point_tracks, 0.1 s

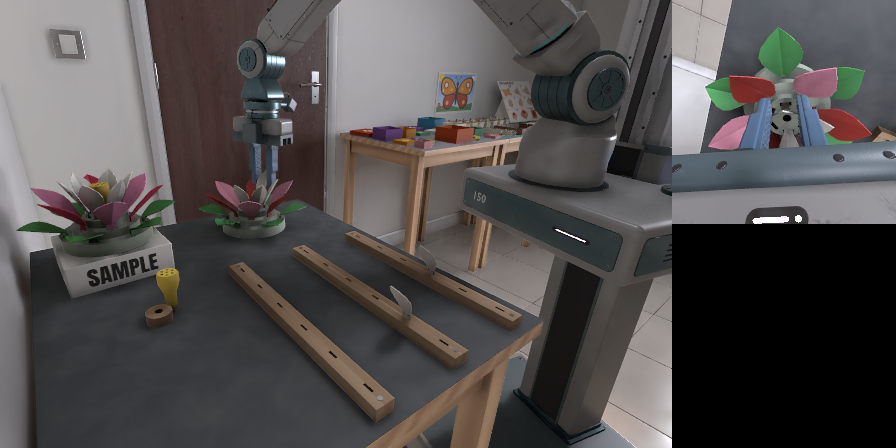R -148 -94 789, -4 94 34, 91 18 -38, 25. Base. Camera 1080, 2 -93 -37
0: (261.6, 117.2, 0.748)
1: (254.1, 176.1, 0.798)
2: (272.3, 178.9, 0.781)
base: (0.000, 0.000, 0.000)

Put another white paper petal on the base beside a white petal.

0: (261.6, 118.6, 0.749)
1: (254.4, 177.4, 0.798)
2: (272.1, 180.1, 0.782)
